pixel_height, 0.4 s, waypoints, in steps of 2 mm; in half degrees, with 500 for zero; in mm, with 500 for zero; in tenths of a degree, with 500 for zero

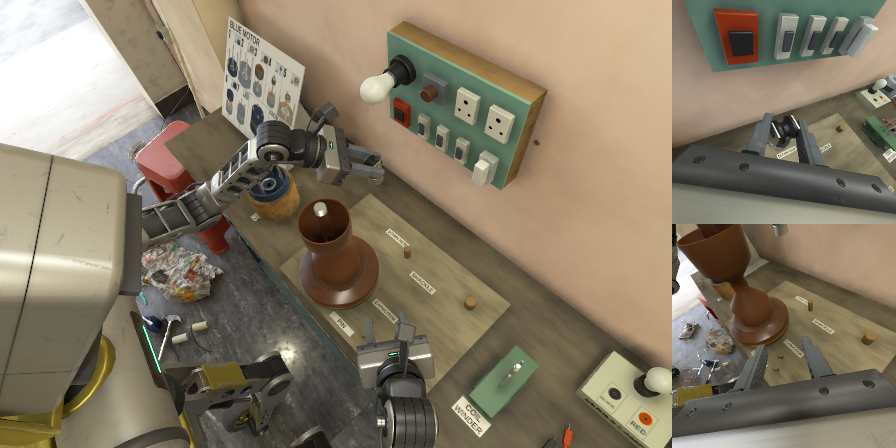R -13 697 236, -11 54 83, 99 0 13, 48. L -11 617 532, 84 53 10, 11 1 -99, 33. Base. Camera 1624, -12 83 54, 99 14 0

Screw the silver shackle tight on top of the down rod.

R385321464 L336168554501514500490 B500500500
